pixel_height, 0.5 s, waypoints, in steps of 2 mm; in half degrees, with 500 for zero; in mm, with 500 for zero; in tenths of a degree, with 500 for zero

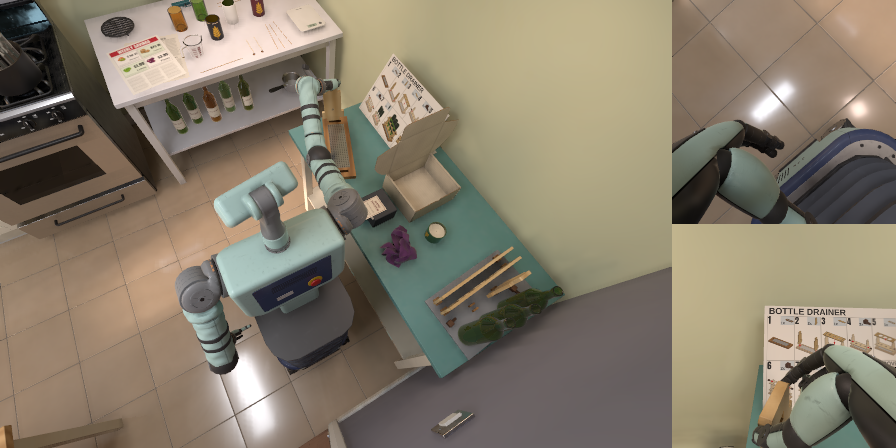R 21 992 1142, 0 72 70, 99 -9 9, 29, tips 12 11 104, 13 68 105, 5 38 53. L -357 1568 197, 61 62 49, 56 -78 28, 81, tips 13 10 103, 18 -89 104, 3 -90 105. Base. Camera 2036, 4 90 43, 100 -4 0

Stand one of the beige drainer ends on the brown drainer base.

R331084522500500500485t501521496i502480497m500500500 L244330234500500500500t500500500i500500500m500500500 B500500500
